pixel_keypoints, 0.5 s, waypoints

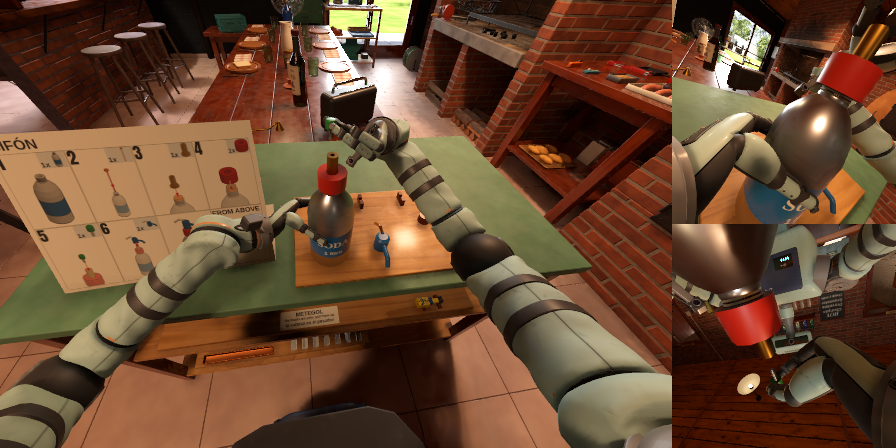R -2 -134 307, -80 -18 -58, 33 67 -67, 4, tips 14 27 104, 14 49 105, 5 38 53. L -21 -6 457, 94 26 22, -6 76 -65, 81, tips 12 11 103, 17 -89 104, 4 -88 105. Base. Camera 464, 4 -65 -76

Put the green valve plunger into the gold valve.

R552404532494362528499372543t501511497i502490496m500499501 L430470500487521506491470494t501489503i500509503m499505501 B500500500
